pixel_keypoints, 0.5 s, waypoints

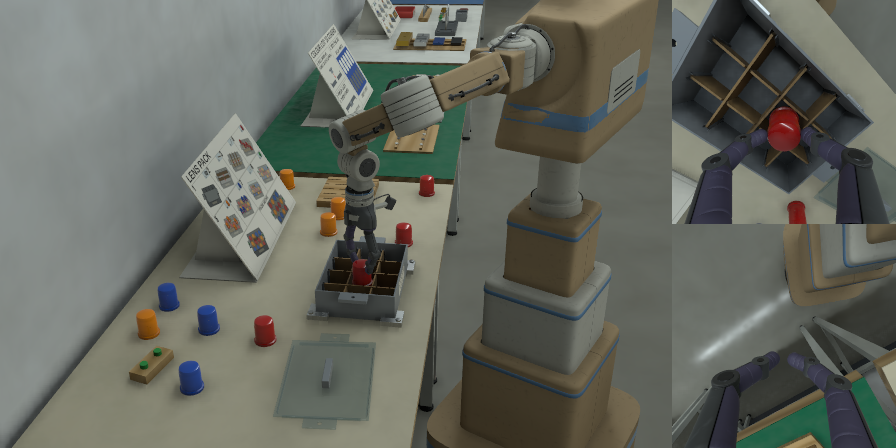R 540 -249 2248, 3 89 46, -75 32 -58, 8, tips 0 -13 146, 0 12 146. L 56 84 1661, 4 89 46, 52 37 -77, 37, tips 0 27 146, 0 -26 147. Base. Camera 933, -4 -89 -46

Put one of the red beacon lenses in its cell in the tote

R683315500684370501676376499i500500500 L523501508530580512520568504t500497500i500503499 B500500500
